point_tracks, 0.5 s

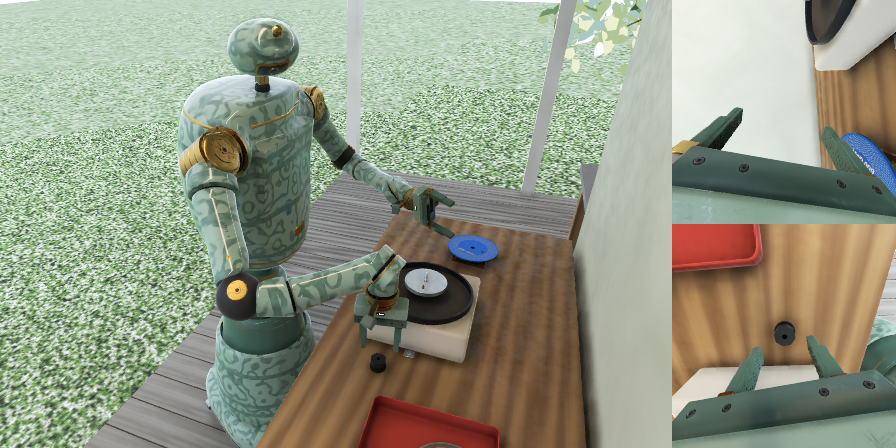R 98 268 1069, 1 86 50, -98 -8 16, 62. L 324 -14 1363, 63 43 -64, 16 74 65, 110. Base. Camera 837, 0 -87 -50
0: (380.9, 300.6, 1.009)
1: (397.1, 344.7, 1.063)
2: (360.7, 340.2, 1.076)
10: (417.2, 201.3, 1.440)
11: (448.6, 234.6, 1.405)
12: (448.3, 200.6, 1.320)
base: (0.000, 0.000, 0.000)

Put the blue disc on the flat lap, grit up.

0: (381.0, 300.6, 1.009)
1: (397.2, 344.8, 1.063)
2: (360.8, 340.2, 1.076)
10: (412.0, 200.1, 1.516)
11: (439.2, 233.5, 1.514)
12: (452.8, 200.7, 1.435)
